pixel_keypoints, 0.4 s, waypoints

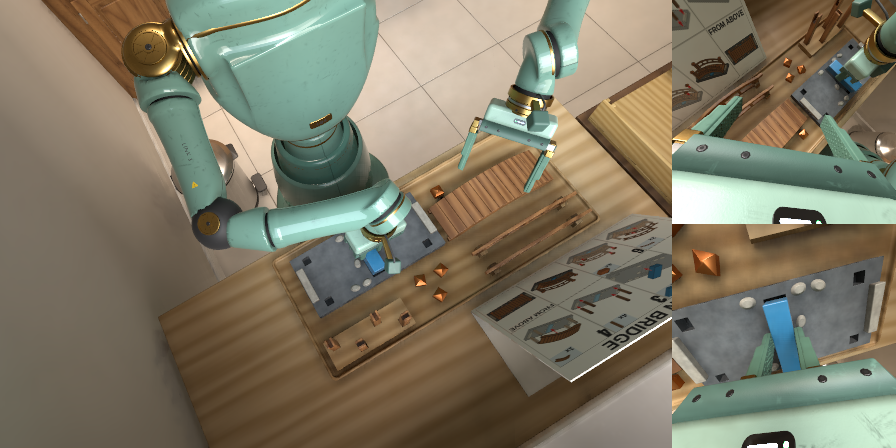R 71 55 886, -4 41 91, -87 44 -23, 30. L 290 -92 754, -17 79 58, -90 -36 24, 110. Base. Camera 923, -11 -32 -94

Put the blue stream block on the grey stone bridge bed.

R539506506538535502529541510 L686329500 B500500500
